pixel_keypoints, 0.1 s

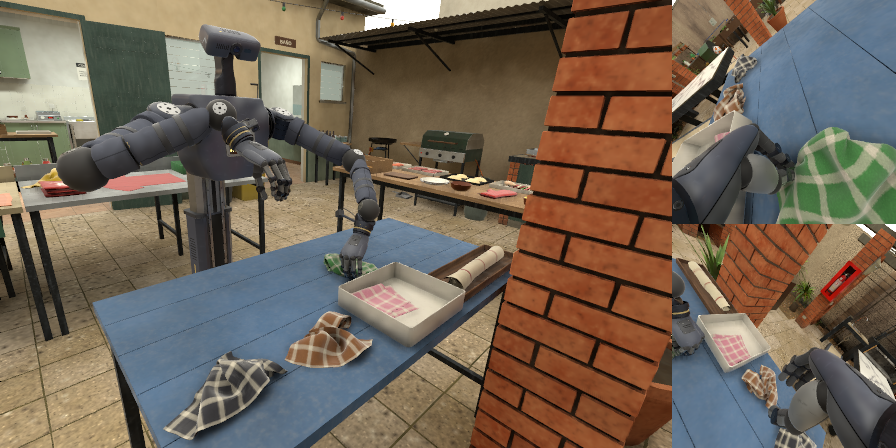R -153 -72 828, 8 96 27, 93 2 -37, 37, tips 15 21 124, 21 73 125, 4 73 125, -13 73 121, -27 76 109. L 41 164 1121, -1 93 37, 51 -32 80, 0, tips 15 -38 125, 21 -51 126, 6 -50 126, -12 -47 121, -28 -49 109. Base. Camera 529, 4 -95 -32

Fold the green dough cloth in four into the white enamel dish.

R430380500428455498446455502t500500500i500500500m500500500r500499500l500500501 L512524501513572501510575502t506457475i498524488m499513492l500500500 B500500500
